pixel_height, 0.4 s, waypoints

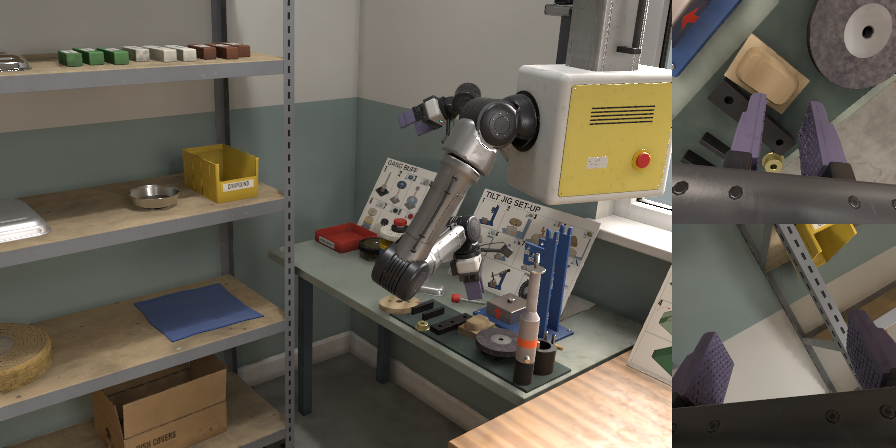R 222 385 1969, -80 49 35, -55 -35 -76, 94. L 382 768 1678, 26 96 -12, -29 -4 -96, 30. Base. Camera 888, 1 33 94, 100 -2 0

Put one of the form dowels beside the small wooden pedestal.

R411124503 L506309106495509481500 B500500500
